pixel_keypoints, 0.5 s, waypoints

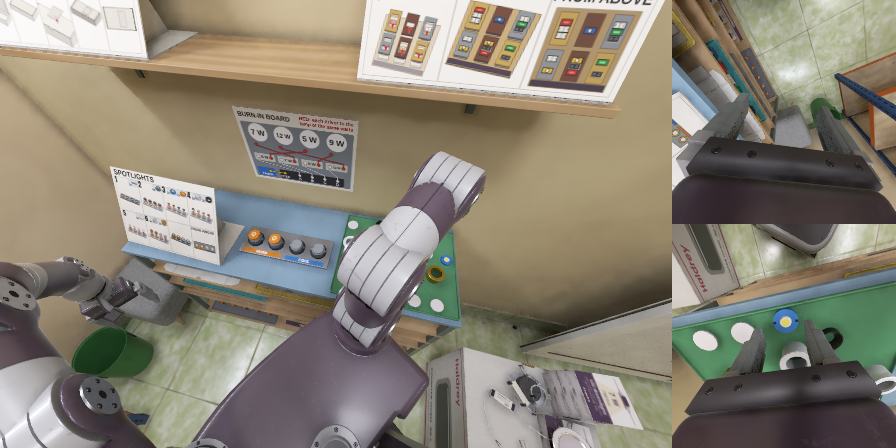R 191 224 769, 0 61 79, -97 -20 15, 55. L -570 244 671, 0 61 80, -74 54 -41, 94. Base. Head -42 53. Camera 812, 0 -60 -80

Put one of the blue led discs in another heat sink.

R561586549565611545543604543 L267603500 B500500500 E501500
